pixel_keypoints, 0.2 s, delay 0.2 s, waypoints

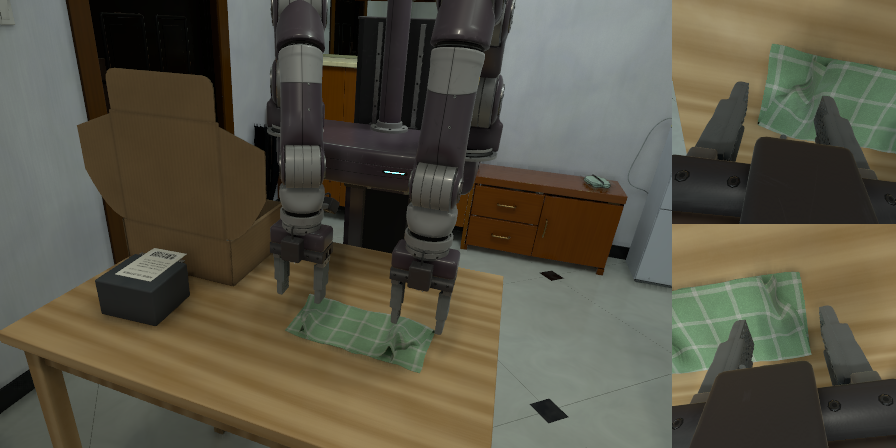R -60 113 791, -4 91 42, -94 -18 30, 60. L 131 150 723, -4 92 40, -93 -18 31, 60. Base. Camera 510, 4 -91 -41

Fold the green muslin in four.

R464506502480604504447592498 L589543499560634496599649503 B501500500
